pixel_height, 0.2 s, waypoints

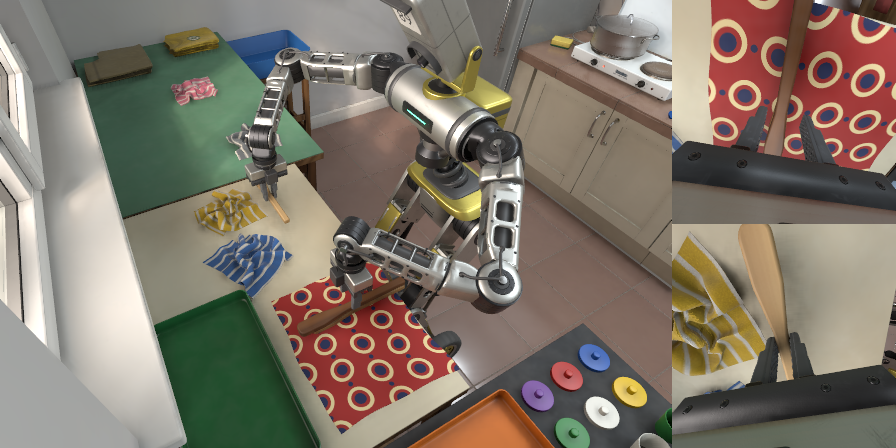R -198 873 971, 0 100 0, 87 0 50, 17. L 36 842 584, 1 100 0, 46 -1 -89, 43. Base. Camera 919, 0 72 70, 100 0 0

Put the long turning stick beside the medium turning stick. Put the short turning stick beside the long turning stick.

R272196051500488500483 L347296081500517500498 B500500500
